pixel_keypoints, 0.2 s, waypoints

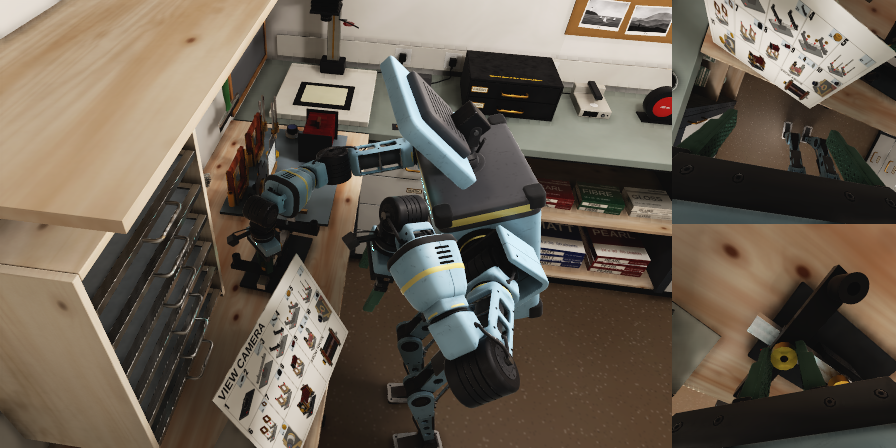R -204 119 1454, -4 73 68, -60 -56 57, 29. L 66 128 1077, -29 71 64, -4 -68 73, 110. Base. Camera 1175, 3 -73 -68

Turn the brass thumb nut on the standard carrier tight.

R427516501430568500429552501 L549531500 B500500500
